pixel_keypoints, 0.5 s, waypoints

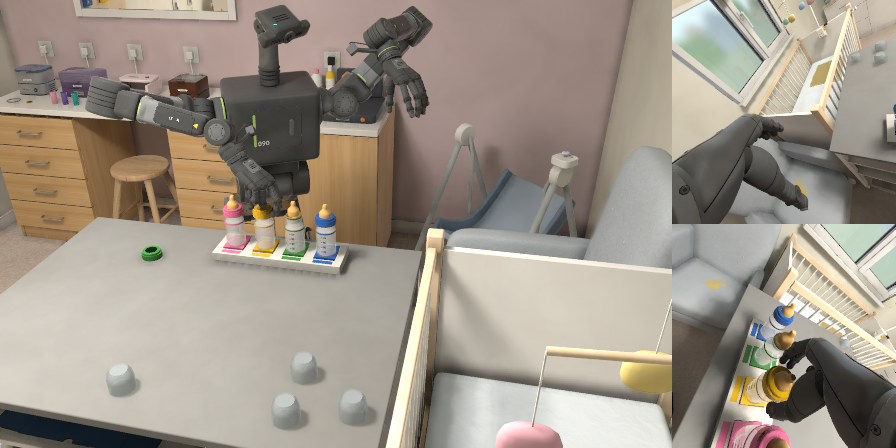R -190 -42 1570, 2 88 48, 86 23 -45, 60, tips 15 9 125, 24 84 125, 7 84 125, -10 41 66, -21 40 59. L 175 -303 1615, 10 94 33, -47 -25 85, 96, tips 15 12 123, 21 -106 124, 4 -106 125, -13 -107 122, -28 -104 102. Base. Camera 848, -2 -88 -47

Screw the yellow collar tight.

R422413499409480481442473518t500500500i500500500m500501499r500500500l500499500 L561262499552327499576333499 B500500500
